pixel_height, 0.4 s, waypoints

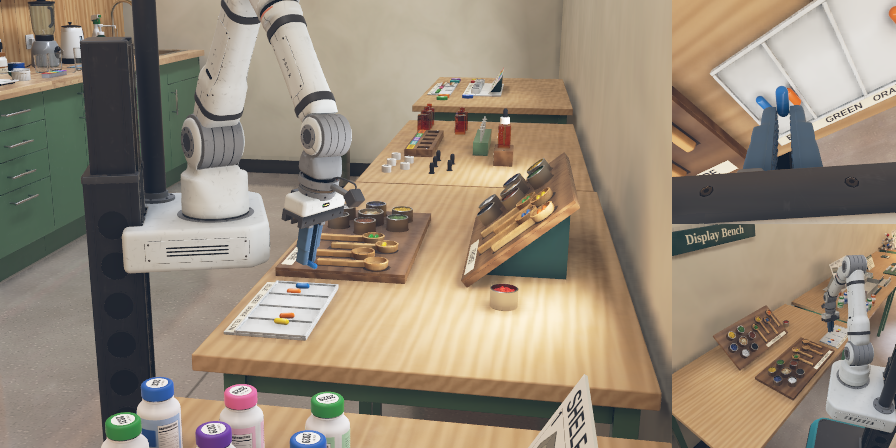R -55 462 1497, -16 98 13, -63 -1 -77, 9. Base. Camera 541, 0 26 97, 100 1 0

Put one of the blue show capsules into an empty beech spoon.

R326243080521554515499 B500500500
